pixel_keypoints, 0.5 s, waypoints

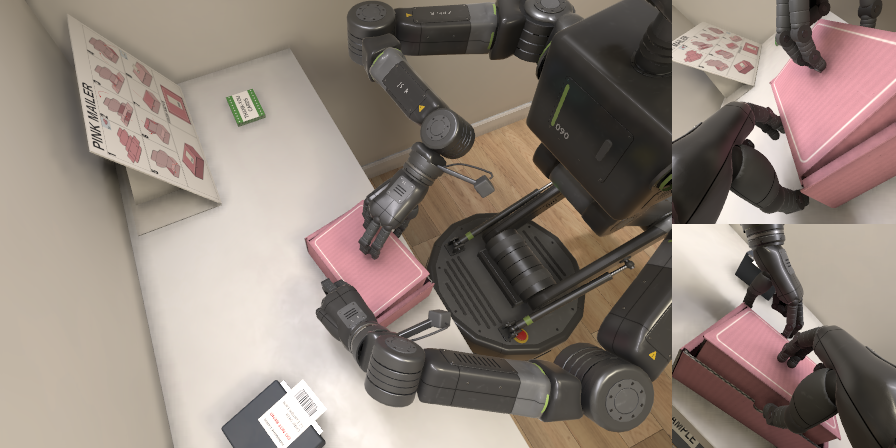R 93 32 776, -12 62 78, -74 47 -49, 53, tips 15 14 124, 24 82 125, 7 83 125, -10 41 66, -21 39 60. L 19 162 757, -8 32 94, 53 82 -24, 72, tips 15 -4 124, 23 -91 126, 7 -90 125, -10 -40 66, -22 -39 59. Base. Camera 781, -5 -50 -86

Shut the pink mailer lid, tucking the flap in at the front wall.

R556471502567500509536541524t500493500i500505500m500506500r500500500l500500499 L517616500524665499495596501t500500500i501501499m500500500l500500500
